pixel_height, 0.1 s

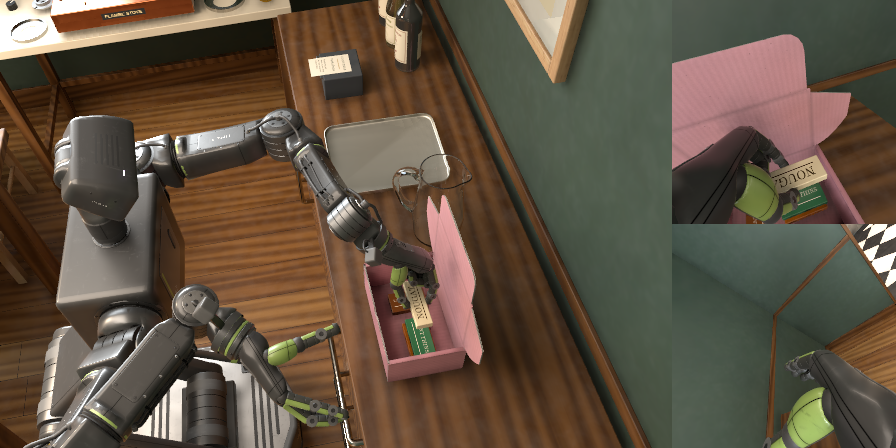R -49 848 381, 99 9 11, 8 33 -94, 96, tips 15 -12 123, 21 106 124, 4 106 125, -13 107 122, -28 104 102. L 95 1082 629, 9 91 -41, -98 0 -21, 15, tips 15 -26 124, 15 -68 125, 6 -45 63, -10 -43 56, -22 -42 51. Base. Camera 1243, -5 80 60, 100 6 0

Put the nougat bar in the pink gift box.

R335370395500500500500 L421303160499504500486t501489497i502511498m500500500r500500500l500500500 B500500500
